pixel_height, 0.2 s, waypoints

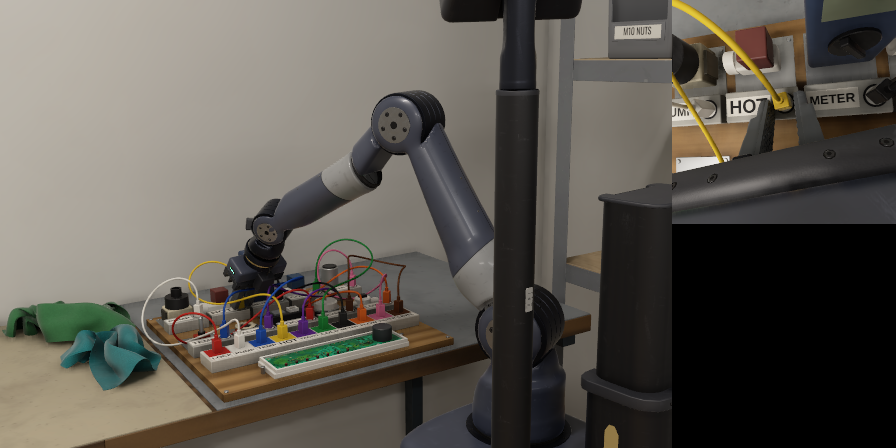R -204 494 1525, -37 81 45, 77 0 64, 23. Base. Camera 547, -1 22 98, 100 3 0

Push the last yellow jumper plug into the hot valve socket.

R241299054500500500500 B500500500
